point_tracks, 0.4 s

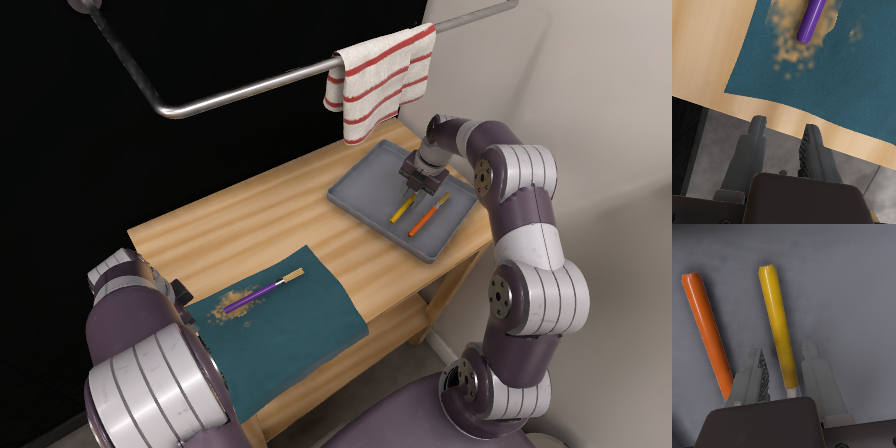R 181 -65 992, -17 53 83, -78 -59 21, 30. L -276 180 736, 4 48 87, 70 61 -37, 30. Base. Camera 785, 8 -59 -80
0: (426.7, 164.8, 0.892)
1: (417.4, 202.4, 0.987)
2: (400.8, 190.7, 0.997)
10: (154.8, 301.5, 0.632)
11: (190.7, 331.9, 0.727)
12: (175.3, 312.8, 0.746)
base: (0.000, 0.000, 0.000)

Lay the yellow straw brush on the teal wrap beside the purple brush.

0: (420.1, 171.8, 0.912)
1: (413.0, 208.6, 1.005)
2: (396.5, 197.4, 1.017)
10: (154.7, 301.4, 0.632)
11: (190.7, 331.8, 0.728)
12: (175.3, 312.7, 0.746)
